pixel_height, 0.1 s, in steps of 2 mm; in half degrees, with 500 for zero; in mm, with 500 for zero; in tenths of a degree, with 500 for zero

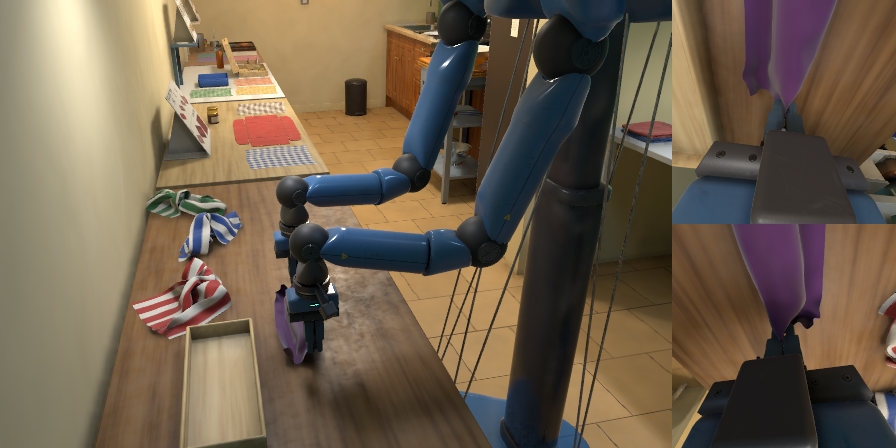R -107 683 1159, -1 100 0, -98 -1 -20, 6. L -57 684 908, 0 100 0, 98 0 20, 8. Base. Camera 1540, -1 42 91, 100 2 0

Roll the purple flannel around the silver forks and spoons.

R295275433500500500498 L313339433500500500498 B500500500
